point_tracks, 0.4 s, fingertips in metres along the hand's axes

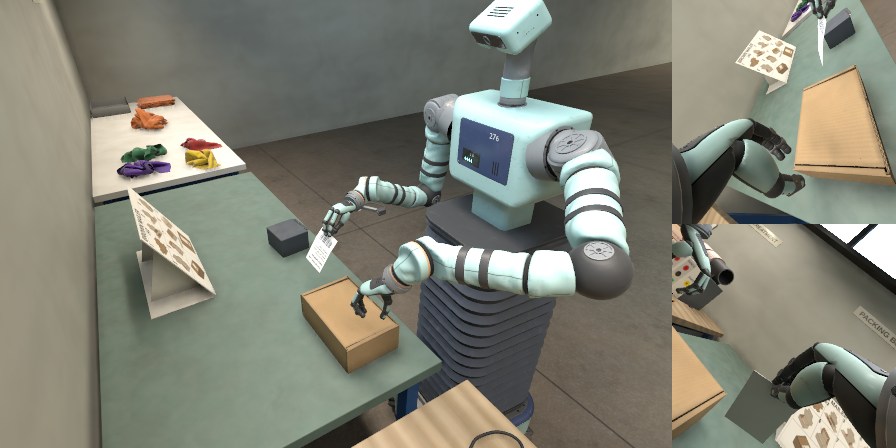R -17 28 1134, -43 90 -1, -57 -27 -77, 0, tips 13 36 103, 17 44 105, 3 44 105. L 85 202 891, 4 87 50, 95 12 -29, 31, tips 12 -18 104, 17 -61 105, 4 -61 105. Base. Camera 1576, -4 -87 -50
0: (347.0, 195.1, 1.135)
1: (331.2, 233.5, 1.142)
2: (327.2, 231.7, 1.126)
3 thumb: (0.013, 0.036, 0.103)
4 index: (0.017, 0.044, 0.105)
5 middle: (0.003, 0.044, 0.105)
10: (372.7, 269.3, 0.831)
11: (383.2, 313.9, 0.884)
12: (361.3, 309.7, 0.899)
13 thumb: (0.012, -0.018, 0.104)
14 index: (0.017, -0.061, 0.105)
15 middle: (0.004, -0.061, 0.105)
base: (0.000, 0.000, 0.000)

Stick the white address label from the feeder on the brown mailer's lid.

0: (362.1, 212.7, 1.072)
1: (342.7, 252.3, 1.065)
2: (339.1, 249.8, 1.049)
3 thumb: (0.014, 0.047, 0.099)
4 index: (0.017, 0.035, 0.101)
5 middle: (0.004, 0.039, 0.103)
10: (372.7, 269.4, 0.831)
11: (383.2, 314.1, 0.884)
12: (361.3, 309.9, 0.899)
13 thumb: (0.012, -0.017, 0.104)
